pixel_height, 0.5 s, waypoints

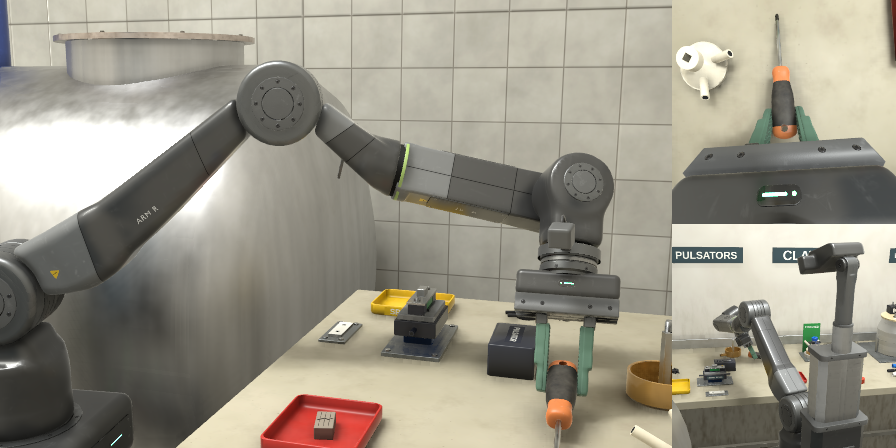R 248 328 825, -13 89 -43, -95 1 30, 32. Camera 367, 0 18 98, 100 0 0

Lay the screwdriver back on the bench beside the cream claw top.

R559399017503500499484
